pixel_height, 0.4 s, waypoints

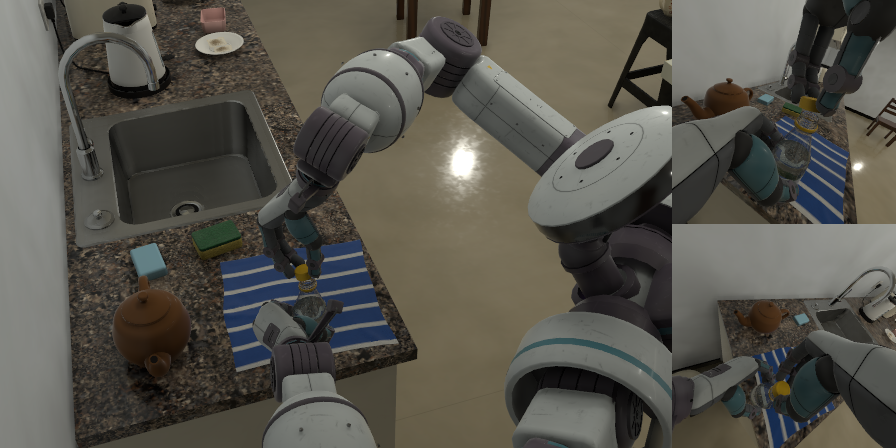R -86 842 894, 22 96 -15, -80 26 54, 22, tips 21 37 153, 34 79 155, 8 79 154. L -86 977 888, 38 68 63, 86 0 -52, 52, tips 22 -21 153, 30 -95 154, 6 -93 155. Camera 1085, -2 65 76, 100 4 0

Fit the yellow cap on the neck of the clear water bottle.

R302266236500500500485t502517495i498489497m500493498 L307323108500500500485t499484497i500506499m500508498
